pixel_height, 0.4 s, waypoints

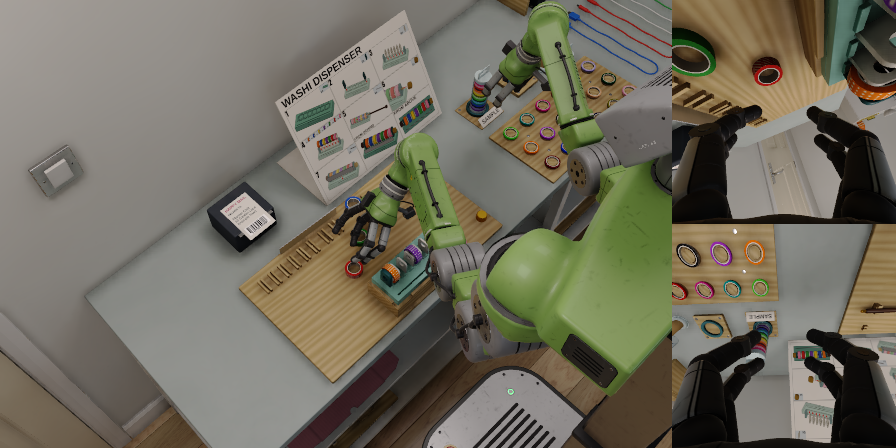R 333 1255 1156, -19 96 20, -74 0 -68, 50, tips 18 -33 147, 18 33 147, -18 33 147, -18 -33 147. L -24 1354 795, -54 68 -49, 37 -33 -87, 49, tips 18 33 147, 18 -33 146, -18 -66 147, -18 46 147. Base. Camera 1462, -4 84 54, 100 5 0

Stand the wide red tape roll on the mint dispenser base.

R502089207500500500501t500500500i500500500m500501500r500499500 L345254075529461527501t500500500i500500500m500501500r500500500 B500500500
